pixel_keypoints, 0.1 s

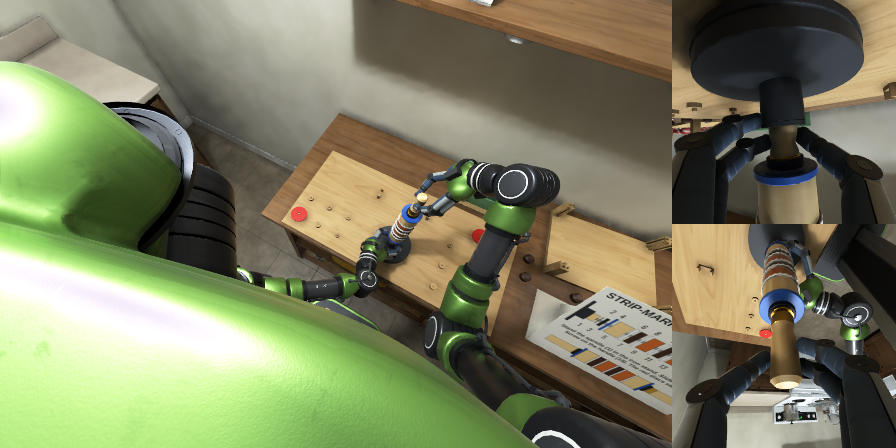R 220 -61 643, -53 31 79, -7 91 -41, 22, tips 0 -20 146, 12 20 147, -12 18 146. L 211 56 903, 72 -28 63, -49 -85 19, 25, tips 0 19 145, 12 -28 146, -12 -17 145. Base. Camera 931, 0 -40 -92

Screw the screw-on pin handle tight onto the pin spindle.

R624454471586460491581470504t500508497i500492497m500494498 L536538500554517498559526501t500475489i500522493m500525488 B500500500
